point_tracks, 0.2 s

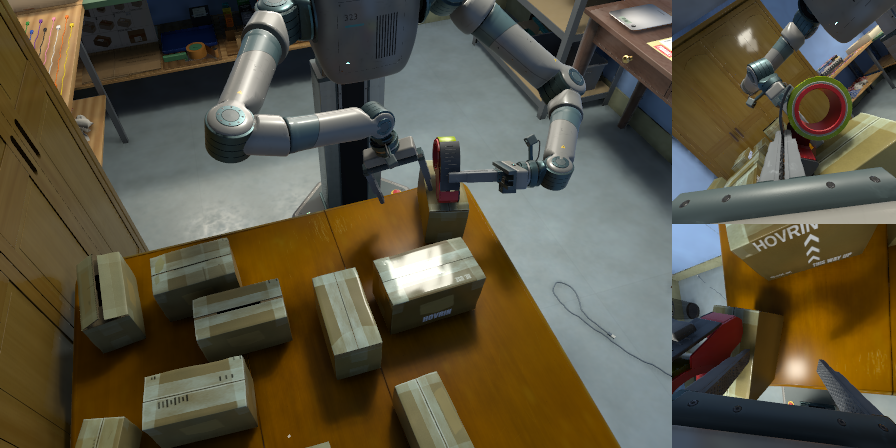R 187 -88 1313, 36 60 71, -93 24 27, 122. L 294 -118 1221, -100 4 2, 1 -31 95, 3. Base. Camera 1085, -4 -64 -77
0: (391.5, 160.1, 1.227)
1: (429.9, 183.7, 1.293)
2: (378.9, 197.4, 1.332)
10: (499.4, 174.1, 1.219)
11: (450.5, 175.0, 1.232)
12: (452.5, 177.0, 1.210)
base: (0.000, 0.000, 0.000)

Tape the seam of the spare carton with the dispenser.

0: (391.5, 160.8, 1.228)
1: (429.0, 185.0, 1.297)
2: (377.9, 197.8, 1.333)
10: (495.0, 164.8, 1.247)
11: (447.3, 165.7, 1.260)
12: (448.9, 167.3, 1.241)
